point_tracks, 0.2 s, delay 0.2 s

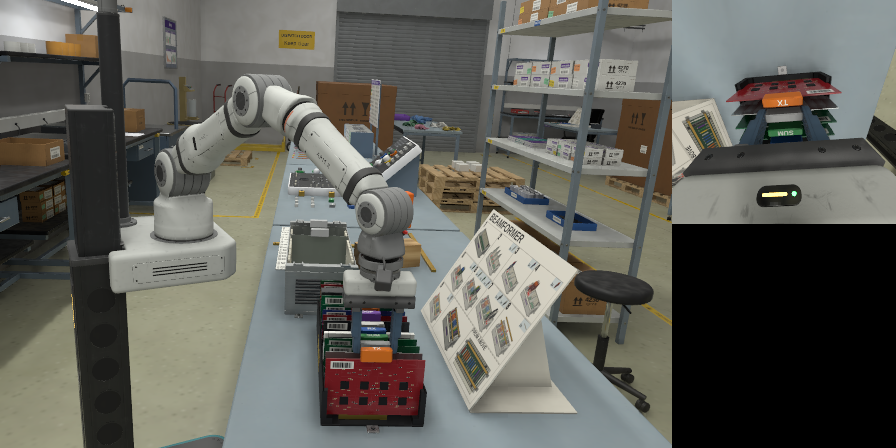R 63 196 914, -5 97 26, -100 -3 -7, 50. Base. Camera 549, 5 -97 -26
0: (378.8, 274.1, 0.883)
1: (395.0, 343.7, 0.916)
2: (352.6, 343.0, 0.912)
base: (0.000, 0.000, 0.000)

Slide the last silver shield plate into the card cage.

0: (379.5, 264.4, 0.879)
1: (392.7, 334.6, 0.912)
2: (356.3, 334.0, 0.908)
